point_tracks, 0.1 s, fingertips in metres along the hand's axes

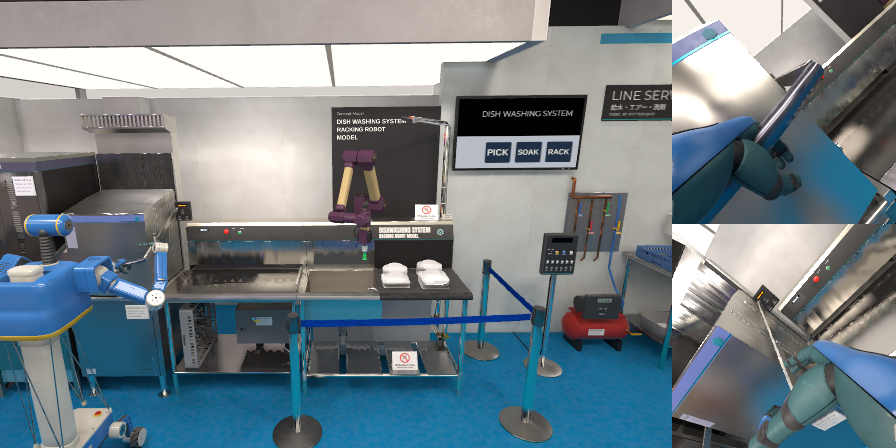R -1206 134 2489, -96 -1 27, 27 5 96, 96, tips 15 -12 123, 21 106 124, 4 106 125. L -1419 317 2660, 13 64 75, -14 76 -63, 19, tips 16 -30 124, 21 -63 125, 4 -64 125. Base. Camera 2010, -1 -97 -24
0: (161.6, 244.5, 2.456)
1: (138.9, 244.1, 2.433)
2: (152.4, 244.0, 2.544)
3 thumb: (0.015, -0.012, 0.123)
4 index: (0.021, 0.106, 0.124)
5 middle: (0.004, 0.106, 0.125)
10: (117.1, 259.4, 2.570)
11: (125.5, 271.9, 2.648)
12: (128.2, 267.1, 2.673)
13 thumb: (0.016, -0.030, 0.124)
14 index: (0.021, -0.063, 0.125)
15 middle: (0.004, -0.064, 0.125)
base: (0.000, 0.000, 0.000)

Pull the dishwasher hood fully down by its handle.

0: (162.0, 244.6, 2.458)
1: (139.3, 244.2, 2.435)
2: (152.7, 244.1, 2.547)
10: (118.9, 261.7, 2.586)
11: (126.8, 274.4, 2.663)
12: (129.6, 269.6, 2.688)
13 thumb: (0.015, -0.030, 0.124)
14 index: (0.021, -0.064, 0.125)
